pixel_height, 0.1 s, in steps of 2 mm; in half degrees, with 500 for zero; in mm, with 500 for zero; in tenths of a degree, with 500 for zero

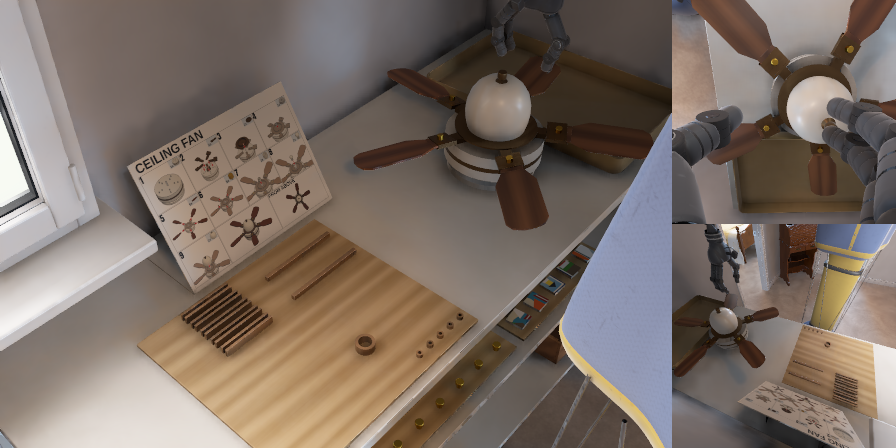R 371 823 1447, -2 100 2, -70 -3 71, 80, tips 0 -52 177, 15 50 178, -15 50 178. Base. Camera 1996, -2 66 75, 100 3 0

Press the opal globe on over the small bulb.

done
